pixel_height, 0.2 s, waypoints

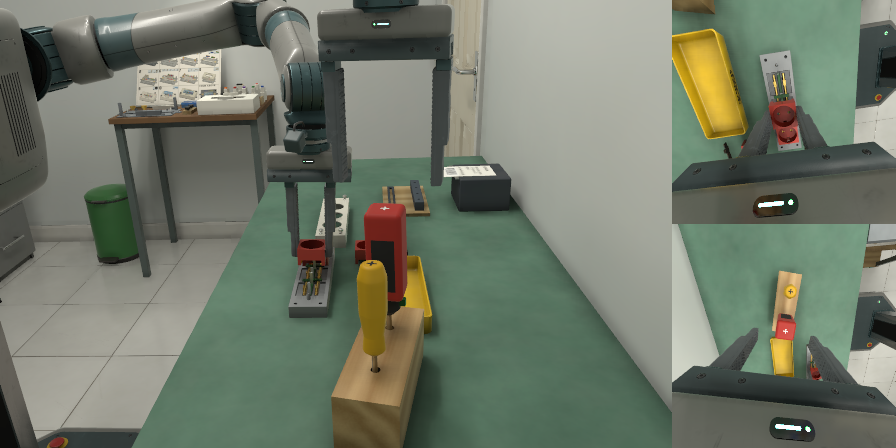R 49 174 583, 0 100 0, -96 0 27, 94. L -55 376 836, -3 100 -3, -100 -3 5, 43. Base. Camera 443, -2 37 93, 100 4 0

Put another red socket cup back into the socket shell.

R387170268500499500500 L312255051496500504490 B499500500
